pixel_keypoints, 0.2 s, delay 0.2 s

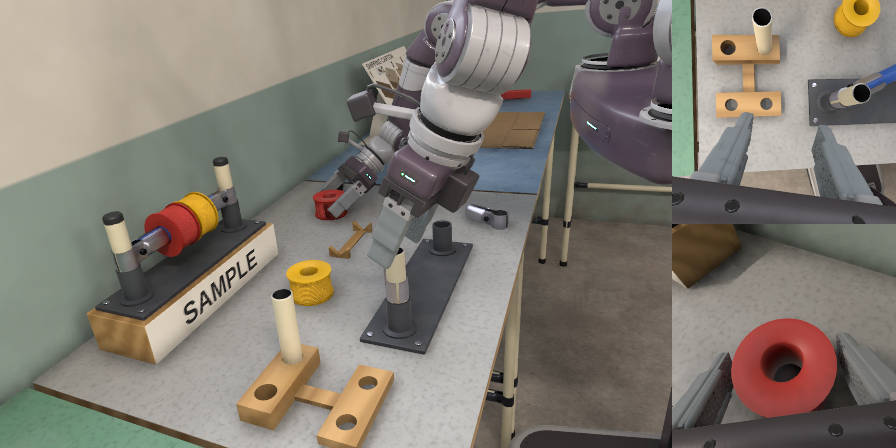R -18 -50 1205, -71 70 1, -33 -36 87, 94. L 69 18 575, -25 75 62, 59 -39 71, 56. Base. Camera 476, -10 -91 -41

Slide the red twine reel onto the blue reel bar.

R526419501498485502483461502 L599390500576503500542545500 B500500500
